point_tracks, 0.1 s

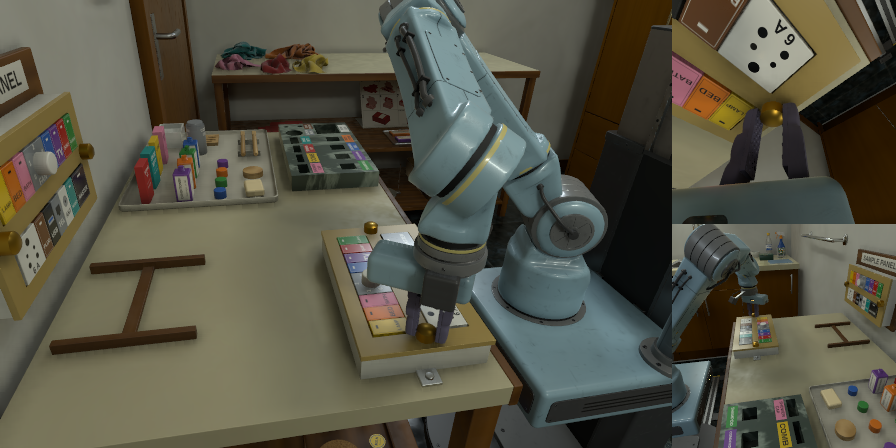R 109 113 488, -2 88 48, 93 19 -32, 21. Camera 388, 2 -87 -48
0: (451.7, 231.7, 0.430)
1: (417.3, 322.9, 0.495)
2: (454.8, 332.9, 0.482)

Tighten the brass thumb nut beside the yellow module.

0: (449.2, 234.1, 0.426)
1: (420.2, 322.3, 0.496)
2: (447.3, 339.9, 0.473)
